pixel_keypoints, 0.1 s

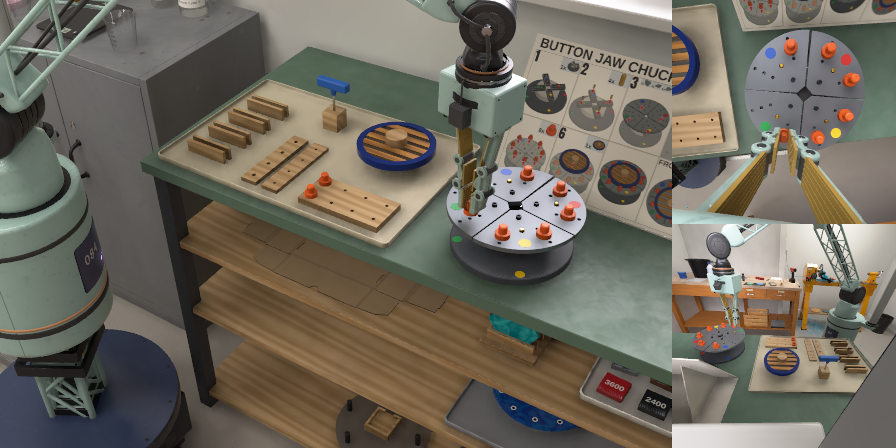R 241 -48 1471, 3 79 62, 66 45 -60, 14. Base. Camera 1025, -4 -78 -62

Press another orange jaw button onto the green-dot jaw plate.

R639374501629456498638463504 B500500500
